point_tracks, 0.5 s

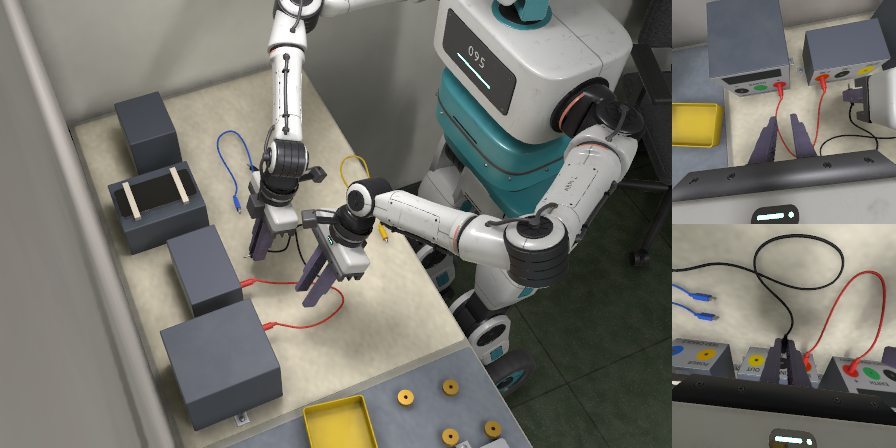R -154 53 1546, -27 64 72, 38 76 -53, 11. L -53 127 1438, -42 66 62, -40 -75 53, 25. Base. Camera 1354, 2 -58 -81
0: (269.6, 210.0, 1.460)
1: (254.2, 243.7, 1.554)
2: (259.4, 255.7, 1.538)
10: (333.3, 250.5, 1.363)
11: (301.3, 282.6, 1.450)
12: (310.6, 302.1, 1.426)
base: (0.000, 0.000, 0.000)

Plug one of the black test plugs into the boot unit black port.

0: (258.8, 218.2, 1.465)
1: (244.4, 254.0, 1.555)
2: (248.0, 261.8, 1.545)
10: (333.4, 250.5, 1.363)
11: (301.4, 282.6, 1.449)
12: (310.6, 302.1, 1.426)
